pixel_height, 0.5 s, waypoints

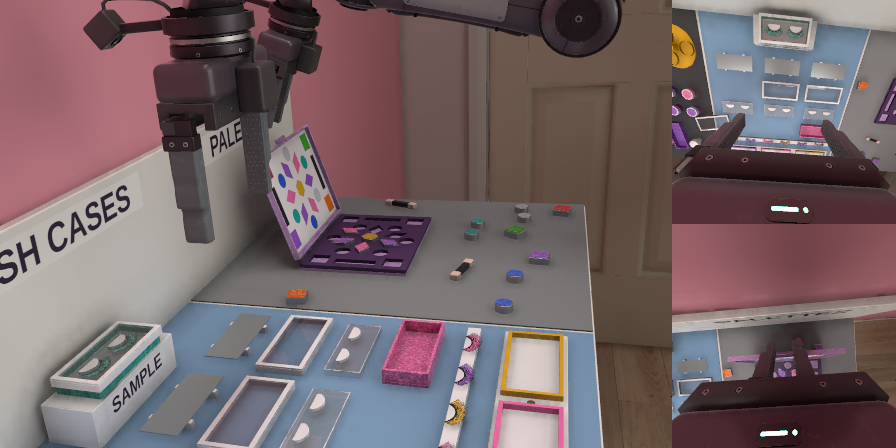R -106 201 1000, -32 94 10, 29 0 96, 24. L -100 183 566, 0 100 0, 29 0 96, 110. Base. Camera 391, -2 35 94, 100 7 0

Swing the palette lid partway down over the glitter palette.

R264141153 L231200208 B500499500
